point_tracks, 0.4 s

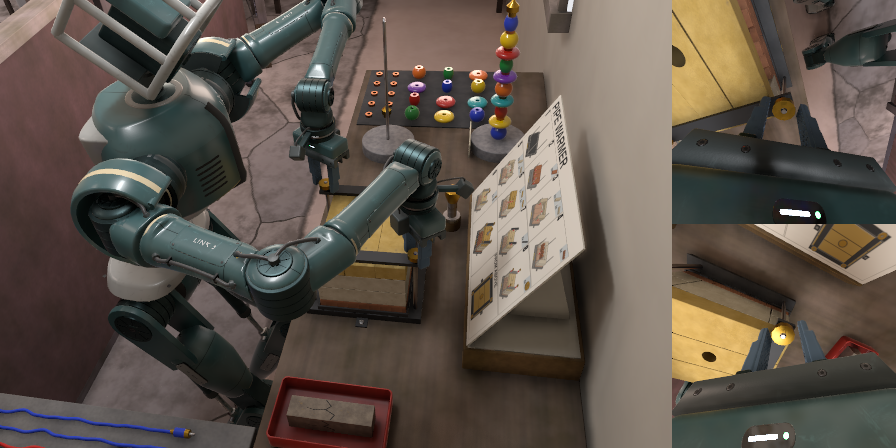R 147 53 1105, 8 73 68, 43 59 -68, 38. L -22 -88 1280, 9 73 67, -75 -39 53, 38. Base. Camera 955, -9 -73 -68
0: (416.0, 202.7, 1.023)
1: (407.4, 242.6, 1.124)
2: (424.0, 262.3, 1.085)
10: (318.3, 133.7, 1.200)
11: (314.7, 176.3, 1.296)
12: (335.0, 186.1, 1.265)
base: (0.000, 0.000, 0.000)

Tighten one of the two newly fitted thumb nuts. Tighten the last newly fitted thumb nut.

0: (415.9, 202.9, 1.024)
1: (409.8, 246.3, 1.118)
2: (421.3, 258.8, 1.093)
10: (318.2, 134.0, 1.200)
11: (317.8, 178.5, 1.290)
12: (331.5, 184.5, 1.271)
